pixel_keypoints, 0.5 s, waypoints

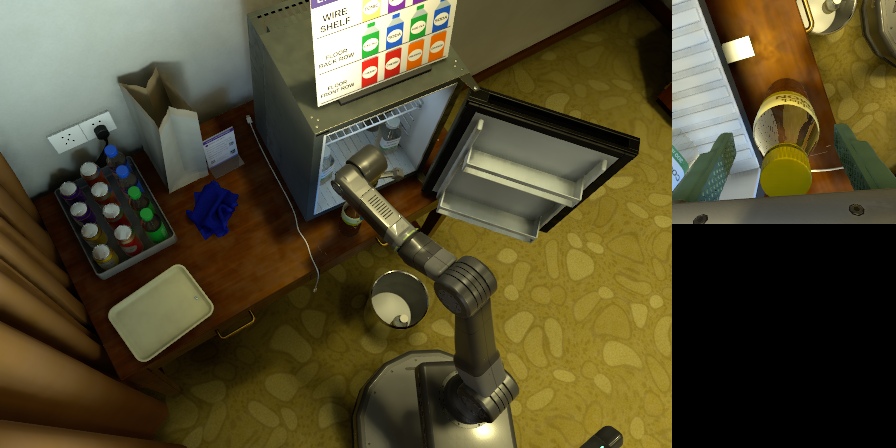R 63 -60 1556, -5 36 93, 28 90 -33, 77. Base. Camera 2343, 9 -38 -92

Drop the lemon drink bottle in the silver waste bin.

R511447487511441488530483492 B500500500
